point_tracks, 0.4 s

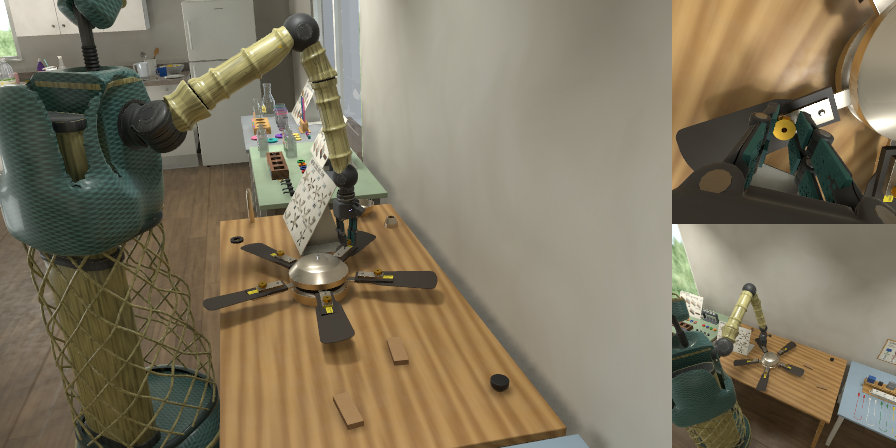R 40 52 2026, 4 92 39, -91 19 -37, 24. Base. Camera 1708, -4 -92 -39
0: (345.3, 205.9, 1.979)
1: (351.8, 236.4, 2.034)
2: (340.6, 238.9, 2.017)
base: (0.000, 0.000, 0.000)

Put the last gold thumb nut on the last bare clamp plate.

0: (342.3, 206.6, 1.984)
1: (347.9, 237.1, 2.037)
2: (339.1, 239.1, 2.025)
